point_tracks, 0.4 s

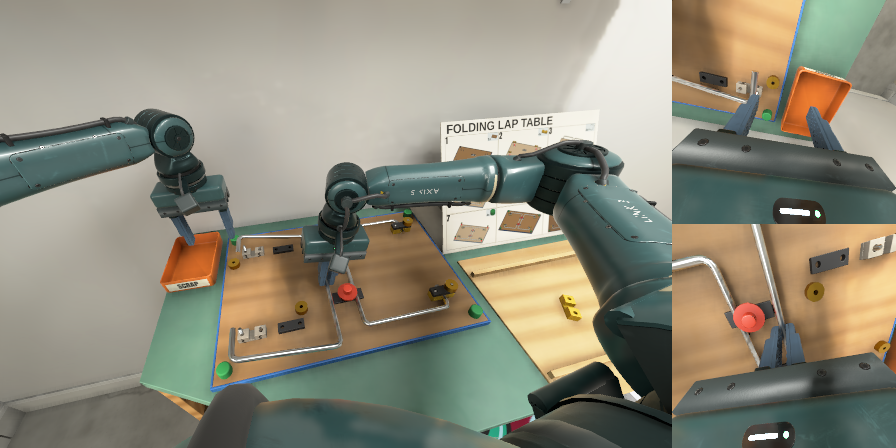R -19 107 512, -17 77 61, -96 2 -28, 8. L -253 22 520, 1 75 66, -97 16 -17, 67. Base. Head -19 41. Camera 468, 0 -75 -66
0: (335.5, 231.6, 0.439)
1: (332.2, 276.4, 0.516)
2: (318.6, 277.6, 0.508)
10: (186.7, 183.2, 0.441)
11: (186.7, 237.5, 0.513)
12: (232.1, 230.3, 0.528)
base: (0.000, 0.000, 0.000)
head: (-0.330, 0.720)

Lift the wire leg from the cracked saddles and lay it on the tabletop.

0: (331.2, 259.5, 0.403)
1: (332.9, 302.2, 0.481)
2: (322.1, 304.0, 0.477)
10: (186.6, 183.2, 0.441)
11: (186.6, 237.6, 0.513)
12: (232.1, 230.4, 0.528)
